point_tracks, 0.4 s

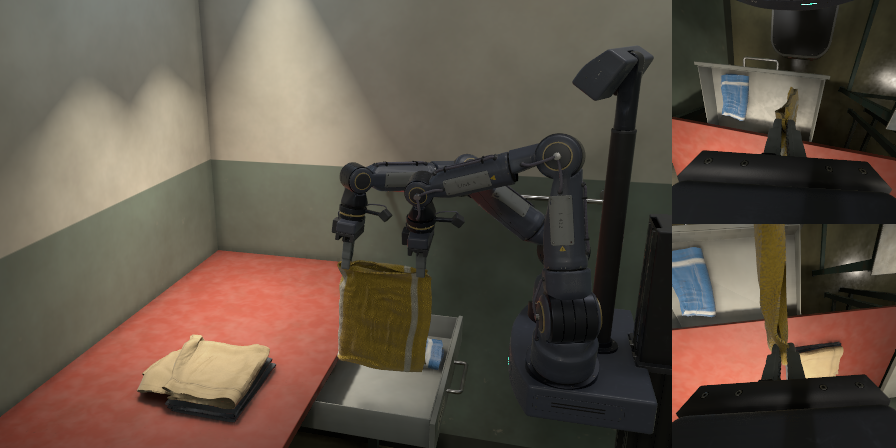R 27 100 1676, -10 96 26, -28 23 -93, 8. L 210 115 1619, 6 88 47, -27 47 -84, 7. Base. Camera 1768, -2 -95 -32
0: (350.8, 217.1, 1.644)
1: (347.1, 260.8, 1.689)
2: (344.2, 263.9, 1.663)
10: (420.2, 227.0, 1.563)
11: (419.3, 272.6, 1.608)
12: (421.1, 266.8, 1.631)
base: (0.000, 0.000, 0.000)

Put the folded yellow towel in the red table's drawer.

0: (350.5, 221.1, 1.643)
1: (346.5, 264.8, 1.686)
2: (343.9, 267.6, 1.663)
10: (419.7, 231.0, 1.561)
11: (419.0, 276.3, 1.607)
12: (420.6, 271.1, 1.628)
